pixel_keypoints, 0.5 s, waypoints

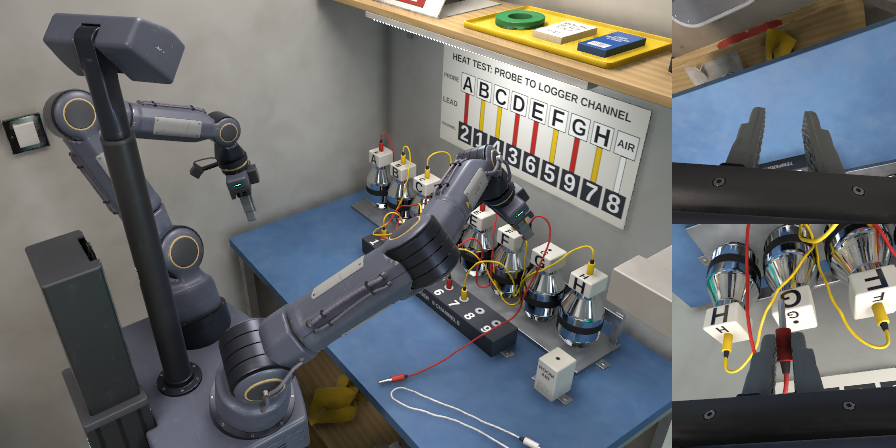R 400 14 1319, 58 57 59, -34 -49 80, 13. L -205 -30 1499, 22 81 54, -13 -53 84, 32. Base. Camera 1030, -5 -84 -54

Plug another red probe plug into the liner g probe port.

R686470520713504531706498522 L400416500 B500500500
